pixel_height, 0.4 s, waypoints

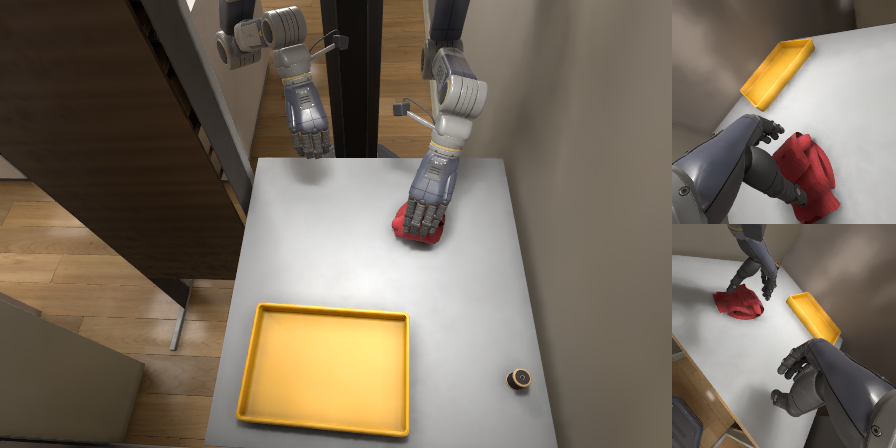R -78 678 597, 0 100 0, 29 0 -96, 24, tips 15 27 124, 21 66 125, 4 66 126, -13 67 121, -28 68 109. L 129 728 454, 0 100 0, 43 0 90, 93, tips 15 7 125, 21 -103 125, 4 -100 127, -13 -100 122, -27 -99 105. Base. Camera 794, -5 86 50, 100 6 0

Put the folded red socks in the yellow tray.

R318143116500500500501t500500500i500500500m500500500r500501500l500500500 L416217025500500500503t499506498i500497499m500494499r500493499l499494497 B500500500
